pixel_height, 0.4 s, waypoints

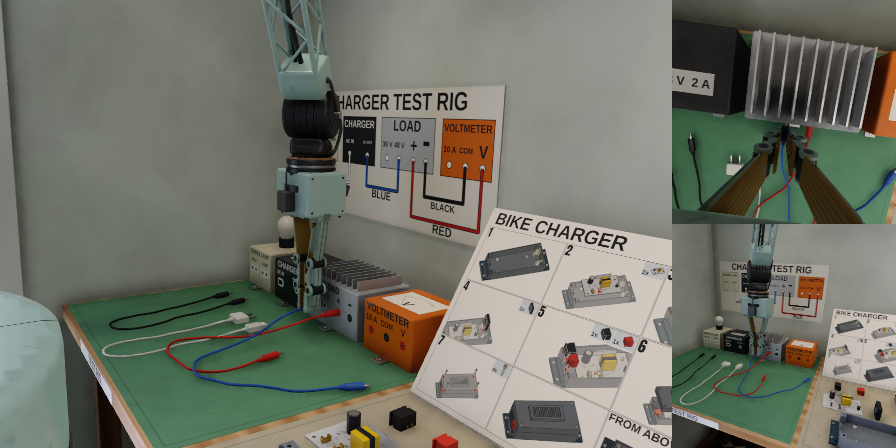R -43 339 1076, 0 100 0, 54 0 -84, 10. Camera 398, 0 18 98, 100 -2 0

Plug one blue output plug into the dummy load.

R314297059500500500490
